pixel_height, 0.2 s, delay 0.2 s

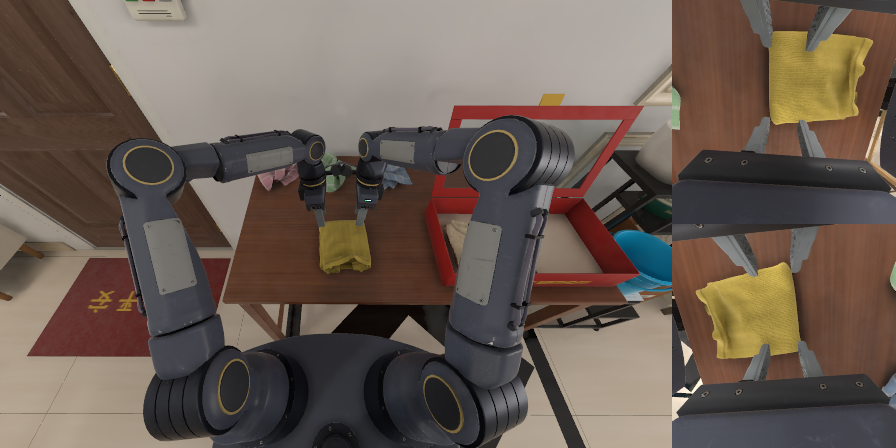R 69 589 450, -12 98 -17, 1 17 99, 40. L -42 590 447, 12 98 -18, -1 -18 -98, 40. Base. Head 0 54. Camera 650, 0 81 58, 100 0 0

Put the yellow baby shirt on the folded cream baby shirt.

R358217050 L322218049 B500500500 E500500
